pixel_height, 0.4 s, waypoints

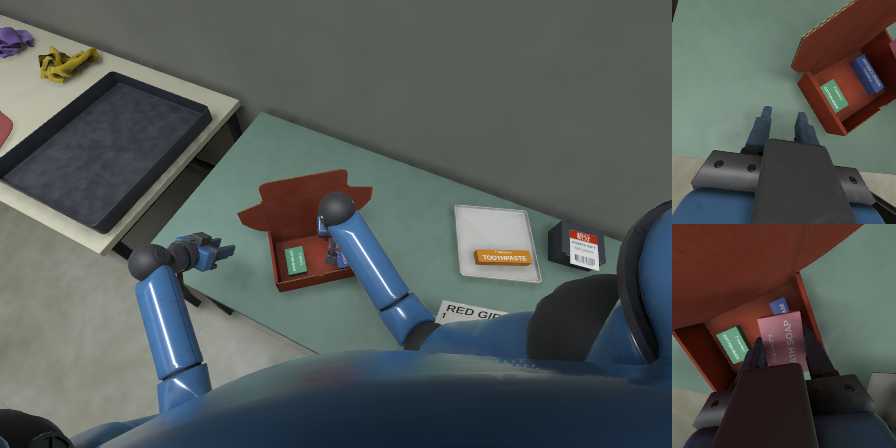R 6 785 400, 2 97 24, 100 -3 2, 53. L -295 766 354, 30 80 52, 89 -4 -46, 35. Base. Head -12 61. Camera 927, 0 88 48, 100 0 0

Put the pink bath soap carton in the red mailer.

R317241116503476502495 L222246160 B500500500
